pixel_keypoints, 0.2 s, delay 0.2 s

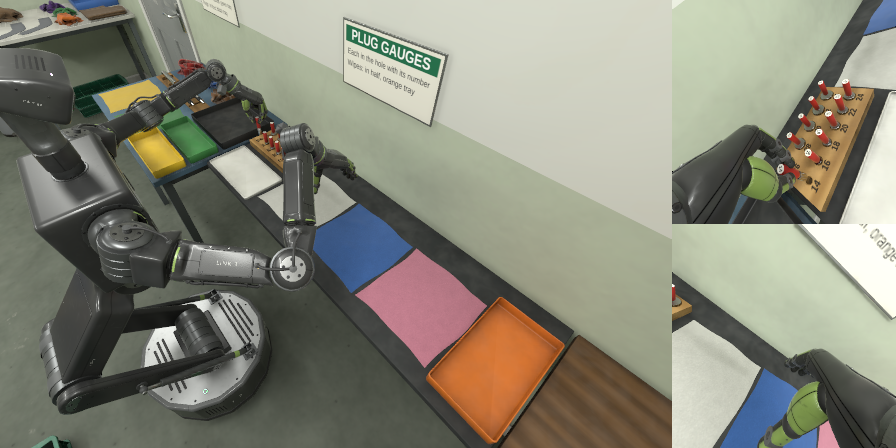R -15 -124 925, 1 66 75, 77 -49 41, 96, tips 15 -12 123, 21 106 124, 4 106 125, -13 107 122, -28 104 102. L -316 -416 1267, 1 67 75, -98 14 -10, 6, tips 15 -36 124, 24 -54 125, 7 -59 126, -10 -43 56, -22 -42 51. Base. Camera 794, -1 -66 -75

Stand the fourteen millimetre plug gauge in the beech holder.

R493384500478448500509423500 L415307512419350512423349511t500489496i499505498m499508497r500500500l501500500
